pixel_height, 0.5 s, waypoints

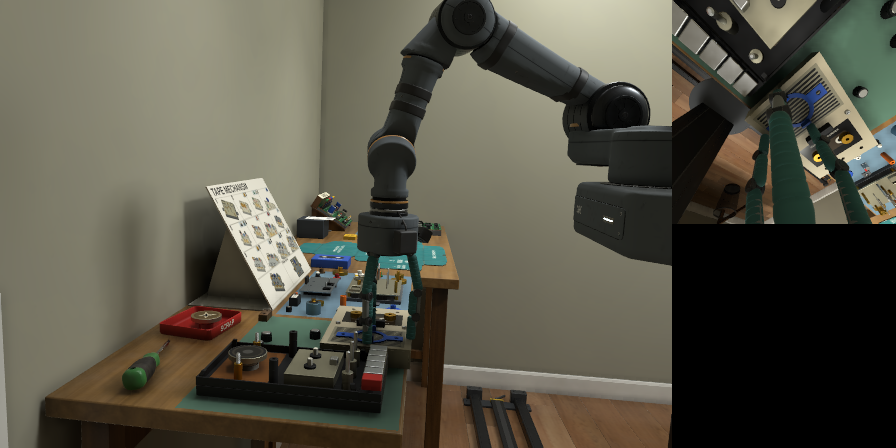R 89 301 916, -1 100 0, -99 0 14, 78. Base. Camera 350, 0 13 99, 100 -3 0

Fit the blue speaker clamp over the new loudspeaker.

R382326054500500500488 B500500500
